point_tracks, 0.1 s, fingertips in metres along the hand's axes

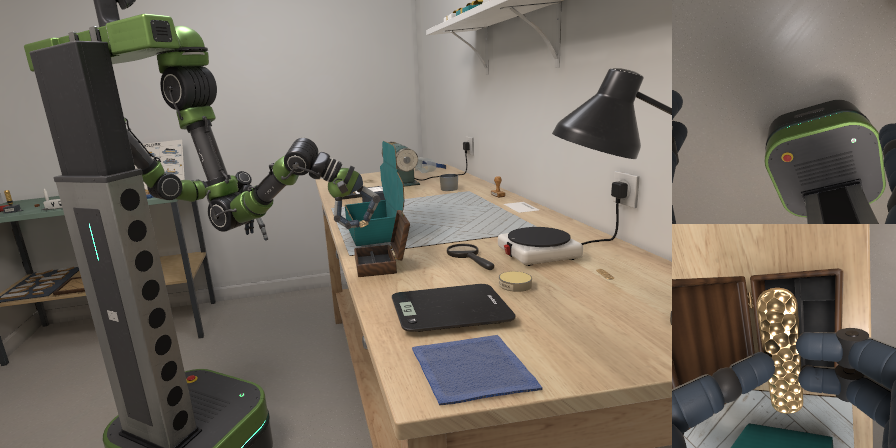R 71 0 1199, 43 90 12, -90 42 8, 13, tips 0 -14 129, 12 16 130, -12 16 130. L -343 43 2023, 11 95 29, 61 16 -78, 126, tips 0 75 145, 12 -74 147, -12 -74 147. Base. Camera 1323, -10 -96 -28
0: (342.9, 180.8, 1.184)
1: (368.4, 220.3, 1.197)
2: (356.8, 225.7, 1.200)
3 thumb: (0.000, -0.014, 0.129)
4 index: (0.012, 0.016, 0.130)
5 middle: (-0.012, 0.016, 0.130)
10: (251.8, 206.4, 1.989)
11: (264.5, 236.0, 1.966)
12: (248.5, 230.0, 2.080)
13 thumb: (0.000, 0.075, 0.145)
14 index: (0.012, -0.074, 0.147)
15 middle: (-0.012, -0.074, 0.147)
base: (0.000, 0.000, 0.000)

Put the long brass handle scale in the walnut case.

0: (360.0, 198.0, 1.193)
1: (378.6, 239.0, 1.219)
2: (371.4, 241.5, 1.221)
3 thumb: (0.000, -0.004, 0.123)
4 index: (0.012, 0.007, 0.126)
5 middle: (-0.012, 0.008, 0.126)
10: (251.9, 206.4, 1.989)
11: (264.6, 236.0, 1.967)
12: (248.6, 230.0, 2.080)
